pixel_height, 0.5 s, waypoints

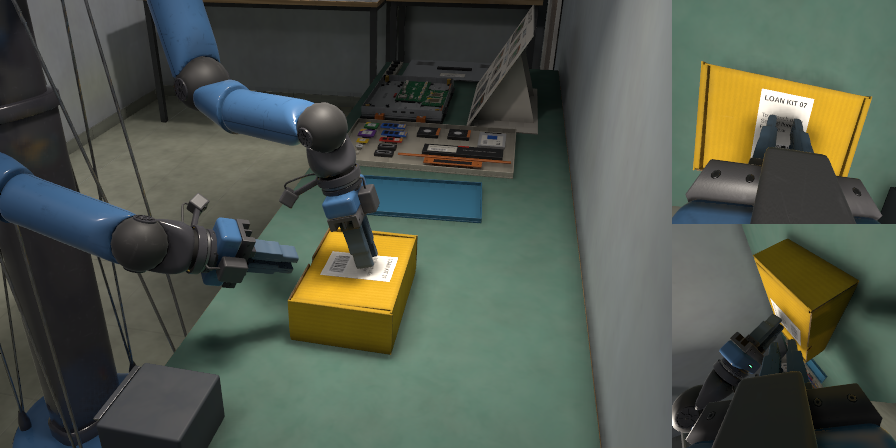R -86 532 883, 85 36 38, -42 90 11, 12. L 38 560 939, 29 95 -7, -24 0 -97, 22. Base. Camera 657, -1 47 88, 100 2 0

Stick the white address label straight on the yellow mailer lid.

R274253165507500527567 L357255094500500500500 B500500500
